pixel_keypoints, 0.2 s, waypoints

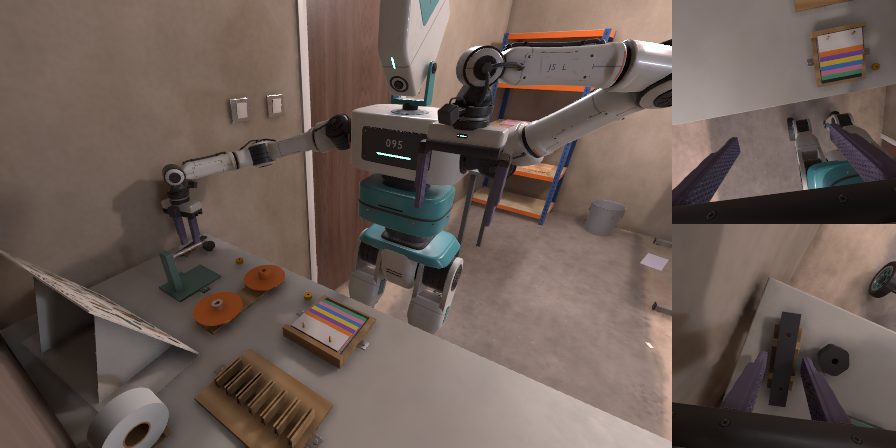R -531 67 1140, 0 88 47, 94 16 -30, 48. L 235 -29 633, 0 88 47, -81 -28 52, 128. Base. Camera 623, 0 -88 -47

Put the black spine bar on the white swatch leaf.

R347483501348525501363529501 L625390500 B500500500
